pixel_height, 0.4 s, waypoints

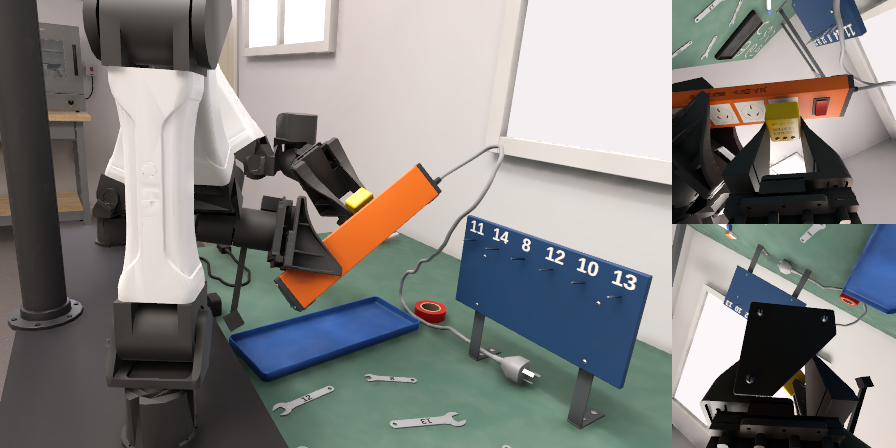R 6 258 648, 98 15 15, -20 40 90, 58. L 49 179 734, 51 1 -86, 71 -56 42, 39. Camera 424, 2 28 96, 100 -6 0

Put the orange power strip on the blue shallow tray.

R328269167502500500490 L362207243501500503495
